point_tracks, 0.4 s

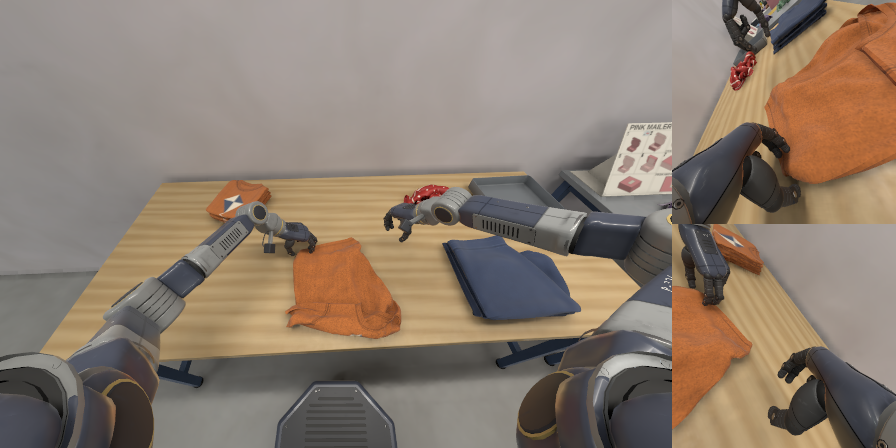R 192 27 721, 0 66 75, -49 -66 57, 42, tips 15 18 124, 24 75 125, 6 75 125, -10 40 66, -21 39 59. L -122 96 796, 0 66 75, -95 23 -20, 47, tips 15 -16 124, 24 -78 126, 6 -78 125, -10 -40 66, -22 -39 59. Base. Head 0 49. Camera 1504, 0 -66 -75
0: (403.3, 204.6, 0.630)
1: (401.1, 238.1, 0.703)
2: (388.6, 225.1, 0.738)
3: (0.015, 0.018, 0.124)
4: (0.024, 0.075, 0.125)
5: (0.006, 0.075, 0.125)
6: (-0.010, 0.040, 0.066)
7: (-0.021, 0.039, 0.059)
10: (296.3, 228.3, 0.705)
11: (291.2, 252.3, 0.789)
12: (309.8, 247.6, 0.802)
13: (0.015, -0.016, 0.124)
14: (0.024, -0.078, 0.126)
15: (0.006, -0.078, 0.125)
16: (-0.010, -0.040, 0.066)
17: (-0.022, -0.039, 0.059)
base: (0.000, 0.000, 0.000)
head: (-0.001, 0.851)

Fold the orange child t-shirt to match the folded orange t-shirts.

0: (403.3, 204.6, 0.630)
1: (401.0, 238.0, 0.703)
2: (388.7, 225.1, 0.738)
3: (0.015, 0.019, 0.124)
5: (0.006, 0.076, 0.125)
10: (296.5, 229.5, 0.709)
11: (291.5, 253.3, 0.792)
12: (310.0, 248.5, 0.806)
17: (-0.021, -0.039, 0.060)
head: (0.002, 0.851)
